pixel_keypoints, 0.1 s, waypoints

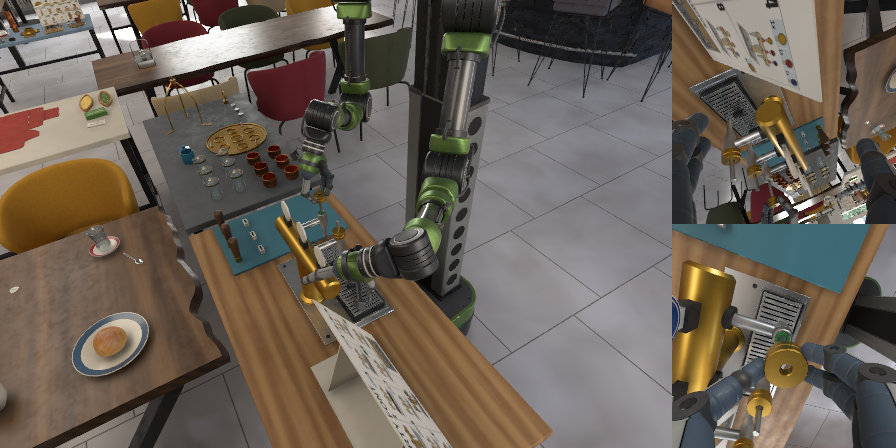R -50 -86 1231, 12 71 69, 60 -61 52, 29, tips 0 -23 145, 12 23 146, -12 23 147. L 7 132 931, -29 39 87, -96 -13 -26, 126, tips 0 75 146, 12 -74 147, -12 -74 147. Base. Camera 1003, -8 -75 -66

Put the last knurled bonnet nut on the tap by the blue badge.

R477412509479465512486455505t500515495i500489496m500487496 L520560501470581501532590500t500500499i500500500m500499500 B500500500
